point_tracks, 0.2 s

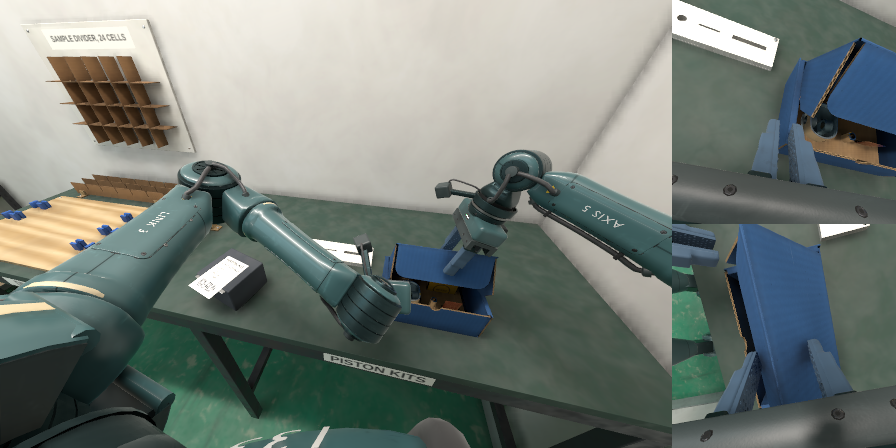R 238 75 475, -25 76 60, 21 -56 80, 49. L 90 133 471, 24 15 96, 97 1 -25, 11. Base. Head 22 36. Camera 496, 0 -81 -58
0: (483.8, 213.8, 0.403)
1: (450.4, 270.2, 0.447)
2: (444.1, 247.6, 0.503)
10: (373.1, 295.1, 0.356)
11: (385.2, 286.7, 0.467)
12: (370.1, 285.4, 0.475)
base: (0.000, 0.000, 0.000)
head: (0.380, 0.620)

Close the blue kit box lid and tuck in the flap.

0: (483.5, 217.5, 0.401)
1: (449.4, 272.6, 0.449)
2: (443.6, 249.4, 0.502)
10: (357.1, 272.2, 0.368)
11: (376.0, 282.5, 0.469)
12: (361.1, 282.5, 0.478)
